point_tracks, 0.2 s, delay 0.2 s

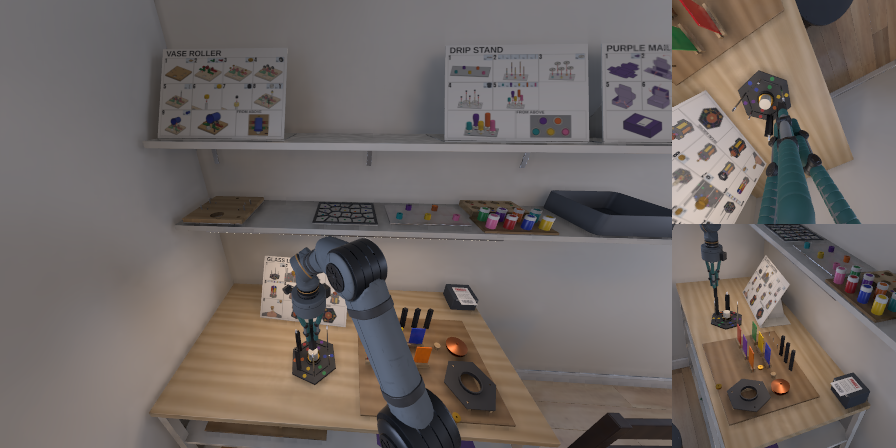R -80 370 745, 0 88 47, 17 47 -87, 12. Base. Camera 918, 0 -89 -47
0: (309.0, 309.1, 0.688)
1: (310.7, 330.0, 0.759)
2: (311.4, 338.7, 0.731)
base: (0.000, 0.000, 0.000)

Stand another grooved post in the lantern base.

0: (308.3, 311.5, 0.688)
1: (310.0, 333.1, 0.756)
2: (310.3, 340.4, 0.733)
